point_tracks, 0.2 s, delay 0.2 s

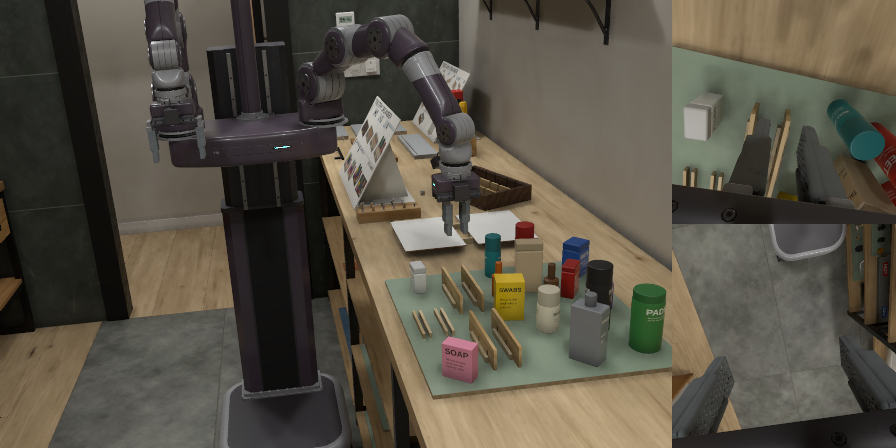R -360 -159 1645, 6 94 34, 99 -10 8, 94. L 267 9 1594, 7 93 35, 99 -11 11, 26. Base. Camera 705, -7 -94 -34
0: (171.1, 101.7, 1.604)
1: (153.4, 155.9, 1.641)
2: (203.5, 151.5, 1.649)
10: (454.7, 175.6, 1.552)
11: (465.0, 226.0, 1.597)
12: (445.1, 228.3, 1.592)
base: (0.000, 0.000, 0.000)

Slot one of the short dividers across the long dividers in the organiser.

0: (170.9, 101.8, 1.604)
1: (153.3, 156.0, 1.641)
2: (203.4, 151.5, 1.649)
10: (449.4, 191.8, 1.482)
11: (460.5, 244.3, 1.526)
12: (439.5, 246.5, 1.522)
